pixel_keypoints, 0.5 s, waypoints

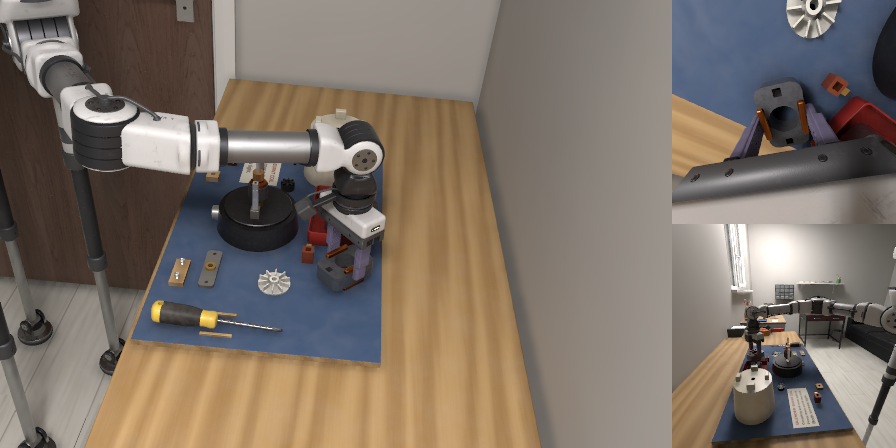R 17 63 1192, -8 79 61, -64 -51 58, 56. Base. Camera 827, 8 -79 -61

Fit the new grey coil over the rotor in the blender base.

R512427479521532485492503476 B500500500
